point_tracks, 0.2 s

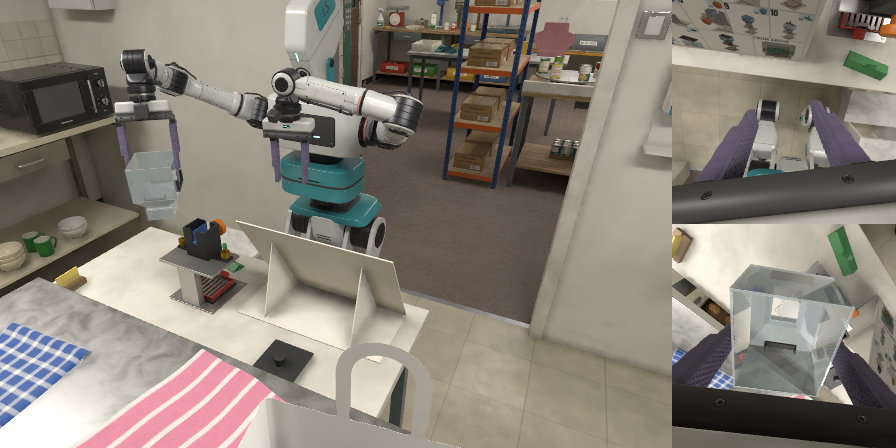R -482 -153 1193, 5 96 27, 98 -10 17, 109. L -123 -128 1250, 0 88 48, -98 -9 17, 66. Base. Camera 810, 0 -88 -48
0: (145.0, 118.6, 1.161)
1: (126.7, 167.1, 1.182)
2: (178.0, 163.1, 1.204)
10: (288.4, 134.8, 1.193)
11: (275.6, 175.7, 1.257)
12: (305.5, 178.0, 1.243)
base: (0.000, 0.000, 0.000)

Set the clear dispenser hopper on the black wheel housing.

0: (153.0, 115.9, 1.136)
1: (140.7, 167.7, 1.143)
2: (187.4, 158.3, 1.201)
10: (288.4, 134.8, 1.192)
11: (275.7, 175.7, 1.257)
12: (305.5, 178.0, 1.243)
